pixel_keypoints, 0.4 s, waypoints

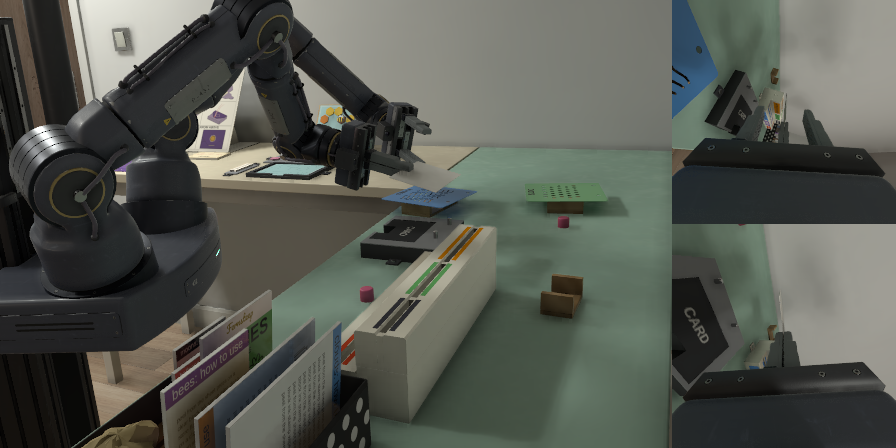R 117 -93 1117, 86 30 -41, 12 -91 -40, 0. L 167 -152 1287, 37 43 -82, 13 -90 -42, 56. Base. Camera 390, -7 -95 -29

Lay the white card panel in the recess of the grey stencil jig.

R476427556532455560533443563 L522363592557363609552411607 B500500500
